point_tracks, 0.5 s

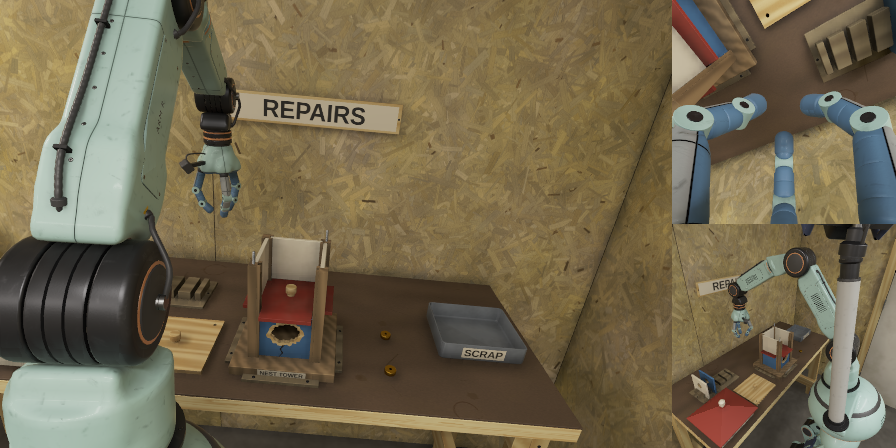R -269 -38 911, -7 92 38, -51 -36 78, 34, tips 0 -25 147, 21 12 146, -22 13 147. Base. Camera 610, 9 -92 -37
0: (217.6, 155.8, 0.865)
1: (223.1, 210.5, 0.890)
2: (216.5, 202.9, 0.932)
3: (0.000, -0.025, 0.147)
4: (0.021, 0.012, 0.146)
5: (-0.022, 0.013, 0.147)
base: (0.000, 0.000, 0.000)

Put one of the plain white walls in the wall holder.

0: (278.6, 164.7, 0.838)
1: (276.9, 221.2, 0.859)
2: (278.1, 212.4, 0.908)
3: (0.000, -0.026, 0.147)
5: (-0.022, 0.012, 0.147)
